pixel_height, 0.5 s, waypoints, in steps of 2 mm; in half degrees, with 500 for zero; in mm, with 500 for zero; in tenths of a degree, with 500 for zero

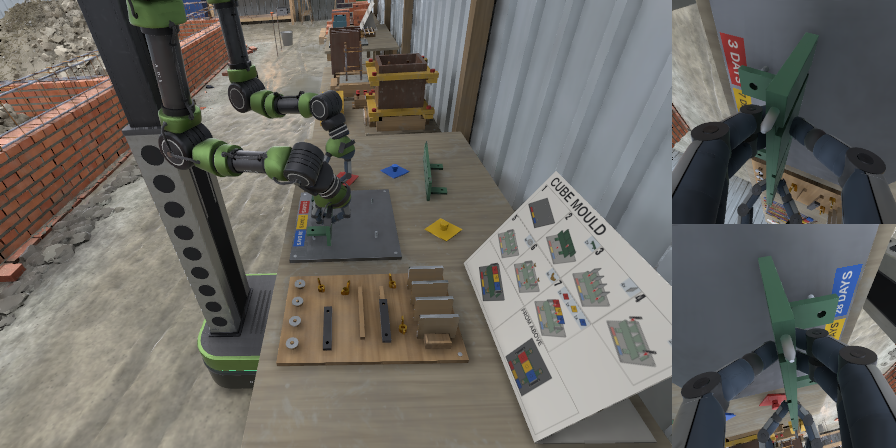R -51 563 770, -15 90 41, -99 -17 2, 3, tips 0 -12 144, 12 8 146, -12 10 146. L -46 563 948, -29 87 -40, 95 31 -2, 4, tips 0 12 145, 12 -8 146, -12 -11 146. Base. Camera 1500, -3 60 80, 100 6 0

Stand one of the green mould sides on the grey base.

R329224457500499500497t500526485i500476487m500474485 L330189458501499501496t500473485i500523487m500526486 B500500500
